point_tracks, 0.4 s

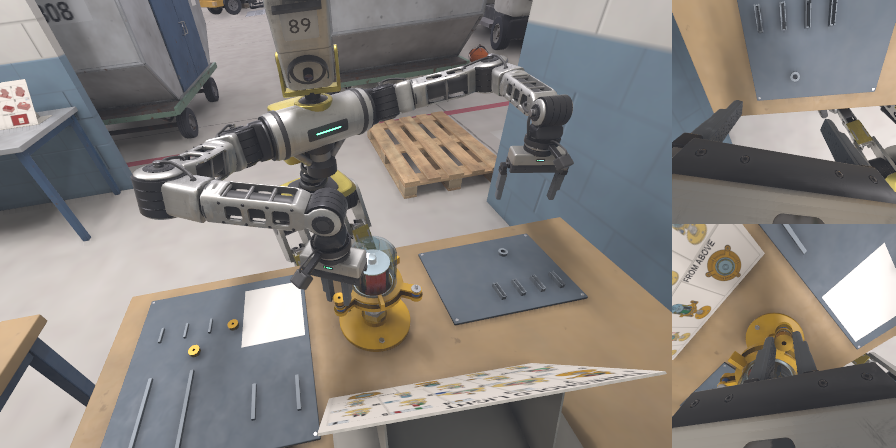R 6 143 647, 10 77 62, -93 -16 34, 25. L 470 -75 815, 10 77 63, -98 -2 17, 110. Base. Camera 676, -10 -77 -63
0: (331.4, 251.6, 0.572)
1: (348.5, 297.9, 0.639)
2: (327.5, 292.7, 0.655)
10: (537.8, 148.8, 0.740)
11: (495.7, 192.7, 0.827)
12: (552.3, 193.0, 0.804)
base: (0.000, 0.000, 0.000)

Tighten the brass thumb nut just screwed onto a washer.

0: (331.6, 251.5, 0.572)
1: (339.6, 299.0, 0.639)
2: (336.4, 291.5, 0.654)
10: (537.8, 148.8, 0.740)
11: (495.7, 192.7, 0.826)
12: (552.3, 193.0, 0.804)
